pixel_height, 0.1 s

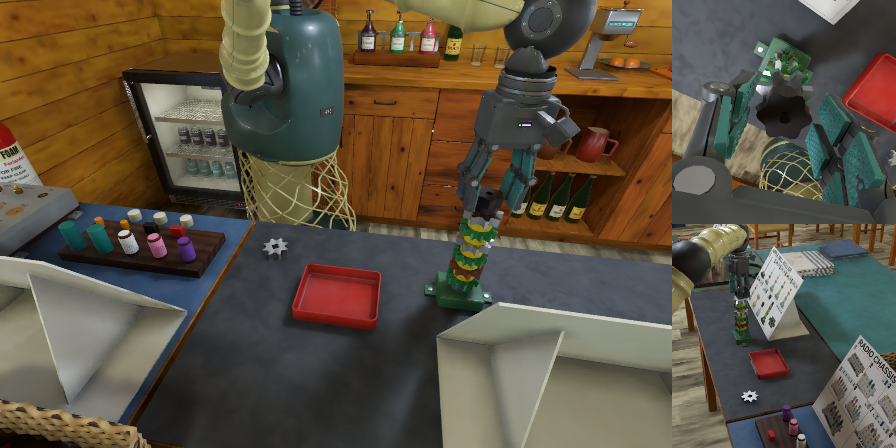R 234 269 440, 0 100 1, -100 0 -5, 56. Camera 500, 0 60 80, 100 0 0

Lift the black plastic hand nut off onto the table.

R488193231500554500500
